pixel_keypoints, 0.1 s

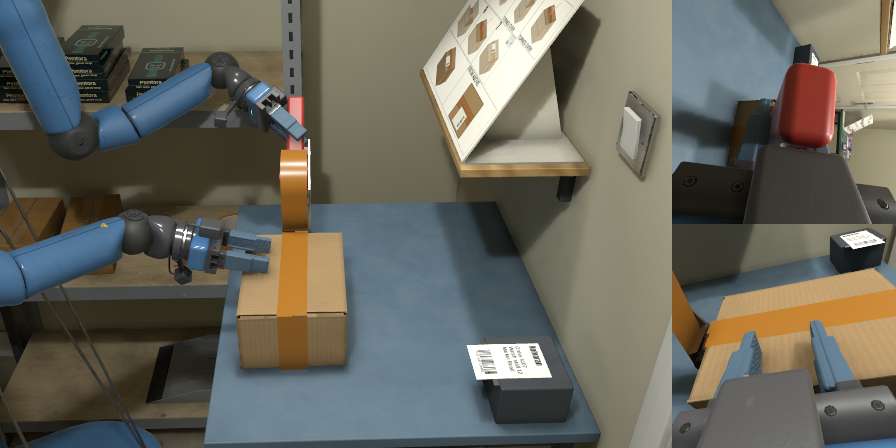R -128 54 1246, 97 18 14, 3 53 -85, 50. L -73 -171 1410, 72 64 -25, 1 -38 -93, 27. Base. Camera 834, 1 -85 -53

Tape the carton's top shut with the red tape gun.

R359533501427535502425569502 L421323498463376507463383489 B500500500
